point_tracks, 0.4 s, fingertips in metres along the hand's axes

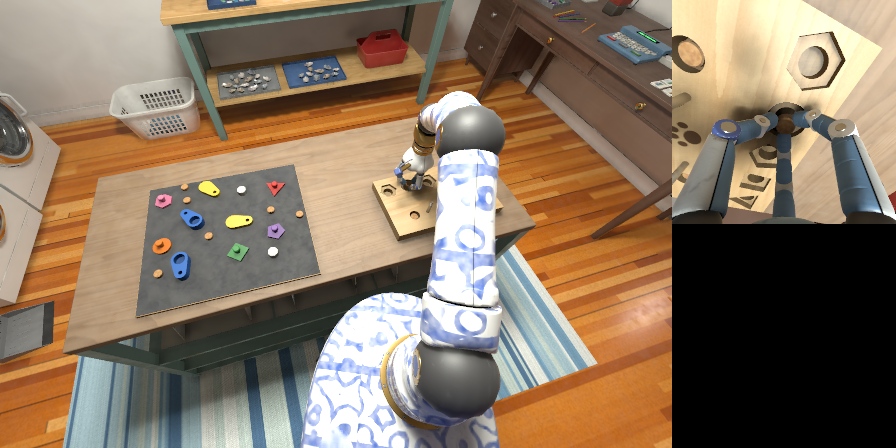R 244 -135 941, -1 53 85, -18 -84 52, 19, tips 0 -17 146, 17 10 146, -14 8 146. Base. Camera 774, 0 -53 -85
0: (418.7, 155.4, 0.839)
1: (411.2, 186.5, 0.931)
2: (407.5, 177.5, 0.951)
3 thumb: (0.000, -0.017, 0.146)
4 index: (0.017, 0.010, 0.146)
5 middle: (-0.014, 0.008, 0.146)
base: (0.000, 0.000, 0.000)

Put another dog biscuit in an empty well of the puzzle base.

0: (418.6, 155.4, 0.839)
1: (411.2, 186.7, 0.931)
2: (407.4, 177.4, 0.952)
3 thumb: (0.000, -0.018, 0.146)
4 index: (0.018, 0.010, 0.146)
5 middle: (-0.015, 0.008, 0.146)
